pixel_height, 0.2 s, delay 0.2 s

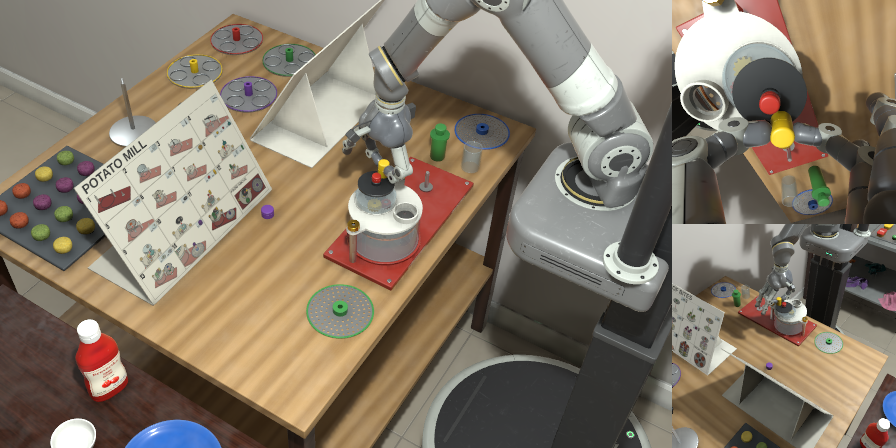R 102 1204 1327, -3 100 3, -54 -5 84, 17, tips 0 -23 157, 30 95 176, 0 17 159, -30 95 177. Camera 1373, 0 72 69, 100 0 0

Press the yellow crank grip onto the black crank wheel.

R382167169500500500505t500496500i500500500m500503500r500500500
